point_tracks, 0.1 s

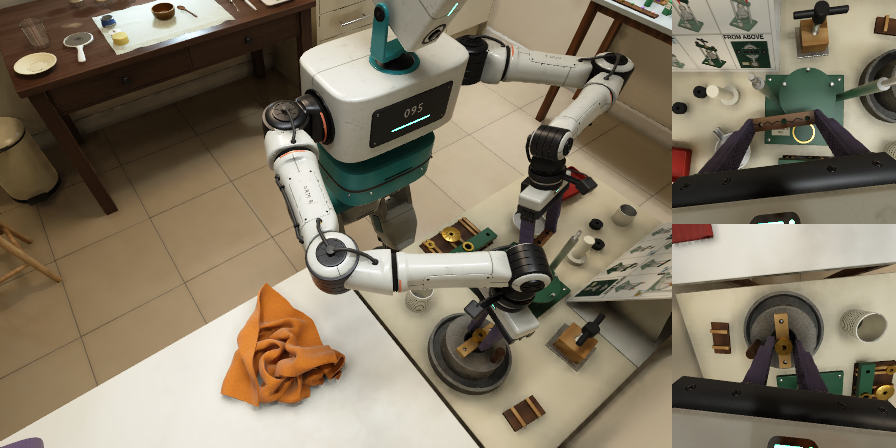R 293 226 858, -1 61 79, -36 -74 57, 32. L 468 39 978, 21 76 62, -73 54 -43, 99. Base. Camera 923, 1 -61 -79
0: (497.9, 307.3, 0.763)
1: (486.6, 345.8, 0.843)
2: (472.3, 322.8, 0.873)
10: (542.4, 198.6, 0.904)
11: (523.6, 254.6, 0.952)
12: (550.4, 225.9, 1.003)
base: (0.000, 0.000, 0.000)

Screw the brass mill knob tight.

0: (497.7, 307.1, 0.763)
1: (487.7, 347.4, 0.841)
2: (471.1, 321.0, 0.875)
10: (542.4, 198.5, 0.904)
11: (524.7, 253.2, 0.954)
12: (549.4, 226.9, 1.001)
